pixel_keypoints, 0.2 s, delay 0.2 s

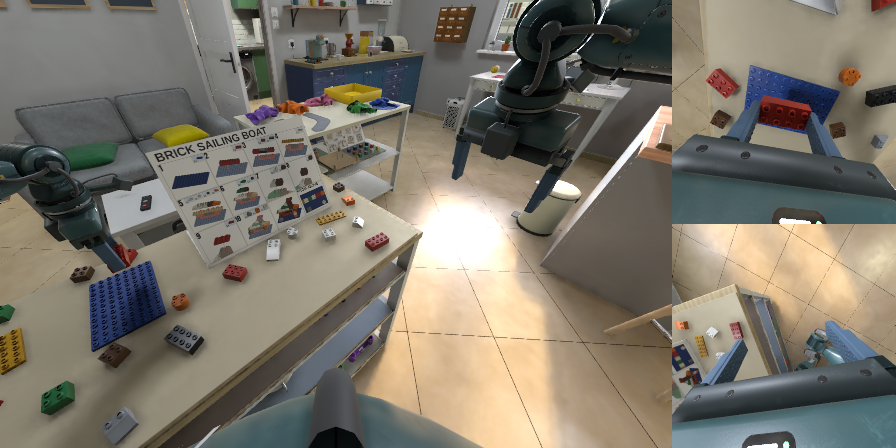R 252 -61 389, 17 66 73, 60 52 -61, 110. L -468 65 511, 1 76 65, 67 48 -57, 62. Base. Head 0 40. Camera 504, 0 -77 -64

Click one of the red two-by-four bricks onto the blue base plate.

R683330502618419501699470502 L240477501282559506277531495 B561456578 E500500
